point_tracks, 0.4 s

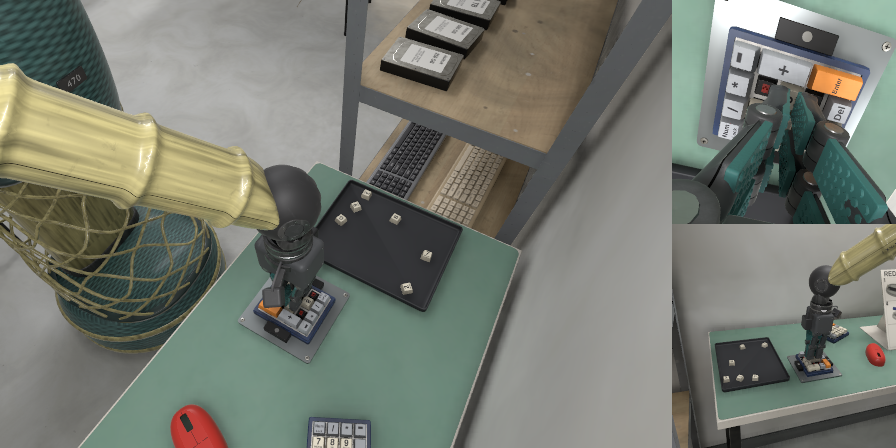R -65 108 662, -2 58 82, -86 -42 27, 6. Camera 658, 3 -58 -81
0: (289.4, 251.7, 0.564)
1: (301.2, 294.1, 0.659)
2: (287.9, 286.7, 0.666)

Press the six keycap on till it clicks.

0: (289.8, 257.4, 0.576)
1: (301.9, 298.6, 0.671)
2: (287.7, 290.6, 0.678)
